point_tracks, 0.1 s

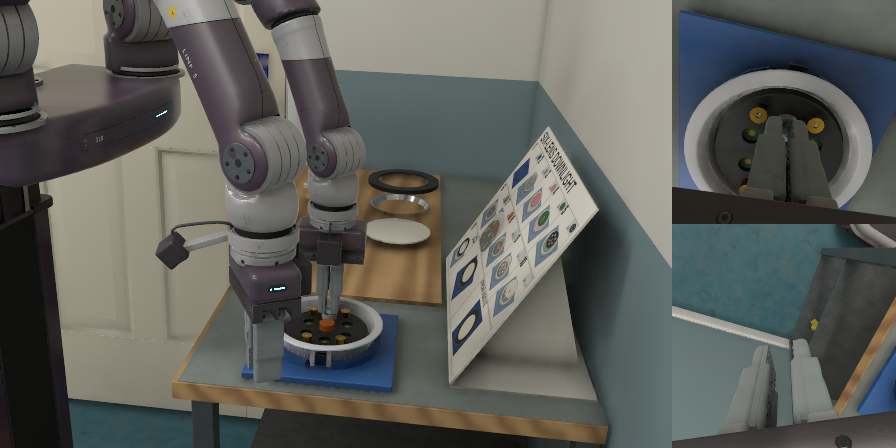R -75 144 776, -3 93 36, -36 -35 87, 17. L -10 113 1082, -4 93 36, 100 7 -7, 7. Base. Camera 553, 4 -93 -36
0: (262.5, 255.5, 0.733)
1: (268.0, 370.5, 0.760)
2: (258.3, 352.5, 0.792)
10: (331.3, 223.9, 1.039)
11: (337.1, 301.8, 1.081)
12: (318.7, 300.4, 1.083)
base: (0.000, 0.000, 0.000)

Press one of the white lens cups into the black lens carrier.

0: (262.6, 255.5, 0.733)
1: (268.1, 370.5, 0.760)
2: (258.4, 352.5, 0.793)
10: (331.4, 225.3, 1.040)
11: (337.7, 303.1, 1.082)
12: (318.2, 301.6, 1.084)
